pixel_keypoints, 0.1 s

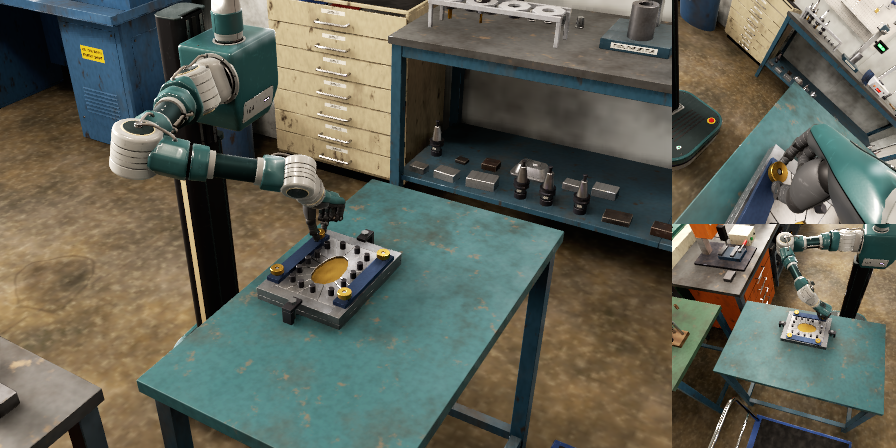R -36 17 1729, 2 84 53, 46 -48 75, 11, tips 13 29 124, 15 64 125, 7 45 62, -10 43 56, -22 42 51. Base. Camera 993, -3 -85 -53

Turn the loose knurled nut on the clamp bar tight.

R480440500480513503485507497t506513496i501487497r500499500l501500500 B500500500
